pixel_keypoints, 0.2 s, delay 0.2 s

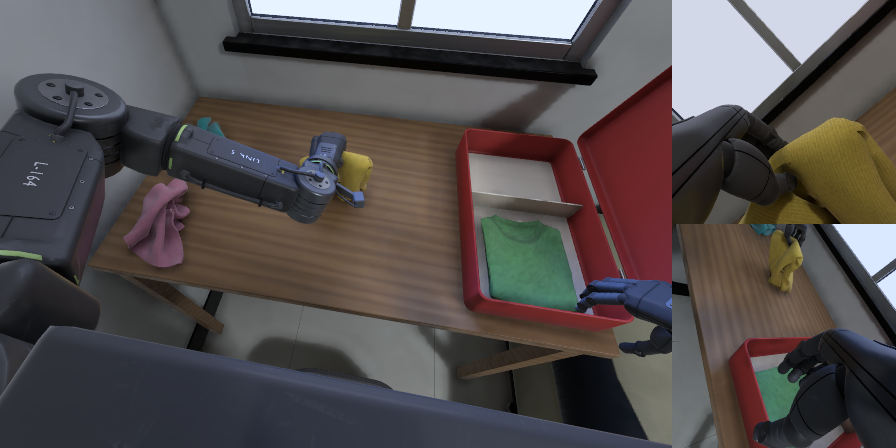R 371 140 406, -1 53 85, -50 -74 45, 50, tips 12 8 104, 18 71 105, 3 70 105, -11 71 103, -23 73 92. L 6 -144 633, 11 -3 99, -17 98 5, 4, tips 9 -33 103, 18 -51 106, 4 -50 105, -10 -45 102, -23 -45 92. Base. Head 10 58. Camera 611, 0 -53 -85

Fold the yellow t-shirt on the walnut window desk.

R855609500793687497744615503t500499500i500500500m500500500r500500500l500500500 L490442547496466536498454540t506480491i499514495m500507497r500501500 B500500500 E499500
